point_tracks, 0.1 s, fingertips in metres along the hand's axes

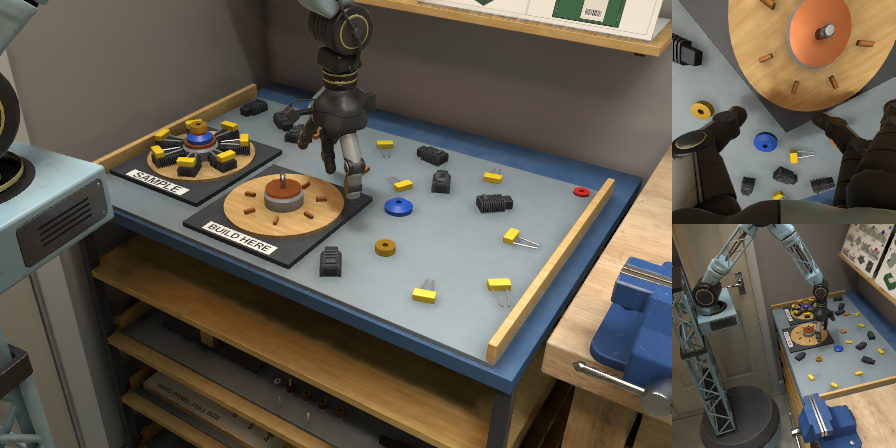R 7 -89 1314, 0 84 54, -34 -50 79, 89, tips 0 -63 176, 30 125 156, 0 49 177, -30 125 157. Camera 718, 0 -84 -54
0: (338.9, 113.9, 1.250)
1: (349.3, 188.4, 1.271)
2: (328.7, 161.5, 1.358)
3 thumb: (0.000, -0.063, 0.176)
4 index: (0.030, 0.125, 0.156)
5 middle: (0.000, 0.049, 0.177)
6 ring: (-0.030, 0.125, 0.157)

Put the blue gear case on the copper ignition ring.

0: (365.4, 114.6, 1.250)
1: (376.0, 186.2, 1.280)
2: (352.9, 164.2, 1.350)
3 thumb: (0.000, -0.053, 0.176)
5 middle: (0.000, 0.041, 0.169)
